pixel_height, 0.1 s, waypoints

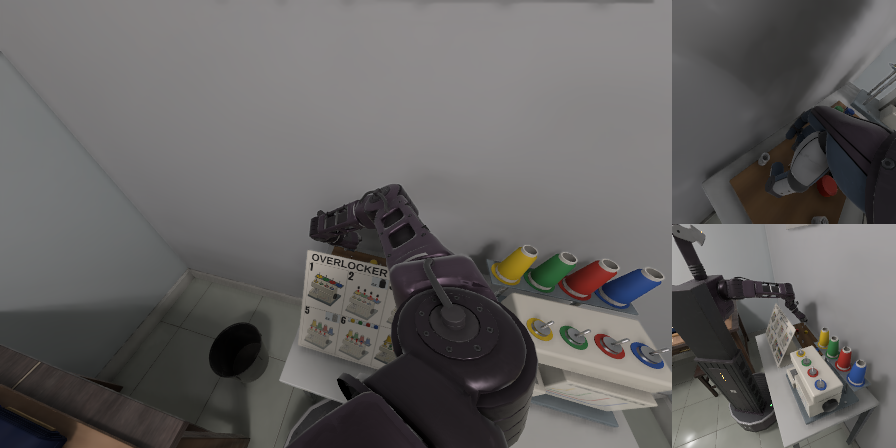R 42 656 525, -4 96 28, 99 0 12, 23, tips 13 15 90, 13 64 92, 6 36 63, -8 33 56, -18 33 50. Base. Head -45 46. Camera 713, 0 72 69, 100 0 0

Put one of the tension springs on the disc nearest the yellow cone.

R346246031500500500492t501505500i501493500m500500500r500501499l500500500 B500500501 E501500
